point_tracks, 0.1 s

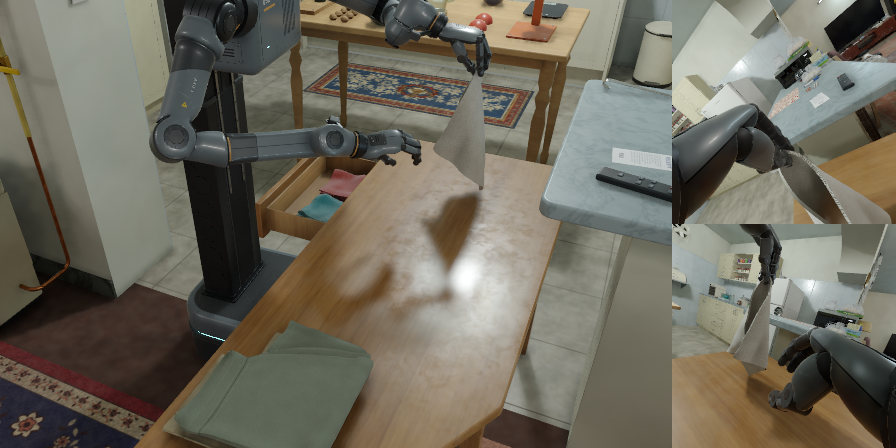R 166 -168 1578, 49 40 77, 86 -38 -35, 40, tips 17 19 123, 26 75 124, 6 75 125, -15 75 121. L 354 -382 1576, 40 81 42, -88 21 43, 0, tips 14 -39 125, 24 -52 126, 6 -52 126, -13 -47 121. Base. Camera 1657, -1 -82 -57
0: (380.4, 131.0, 1.485)
1: (390.7, 160.7, 1.589)
2: (412.1, 150.7, 1.568)
3: (0.017, 0.019, 0.123)
4: (0.026, 0.075, 0.124)
5: (0.006, 0.075, 0.125)
6: (-0.015, 0.075, 0.121)
10: (461.4, 24.1, 1.526)
11: (472.9, 70.9, 1.580)
12: (480.7, 68.3, 1.571)
13: (0.014, -0.039, 0.125)
14: (0.024, -0.052, 0.126)
15: (0.006, -0.052, 0.126)
16: (-0.013, -0.047, 0.121)
base: (0.000, 0.000, 0.000)

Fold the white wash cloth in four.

0: (381.9, 136.4, 1.483)
1: (393.7, 161.5, 1.591)
2: (415.0, 152.4, 1.566)
6: (-0.015, 0.076, 0.121)
10: (461.0, 25.3, 1.517)
11: (472.5, 71.7, 1.575)
12: (480.4, 68.9, 1.568)
13: (0.022, -0.077, 0.105)
14: (0.022, -0.029, 0.115)
15: (0.006, -0.040, 0.119)
16: (-0.013, -0.048, 0.121)
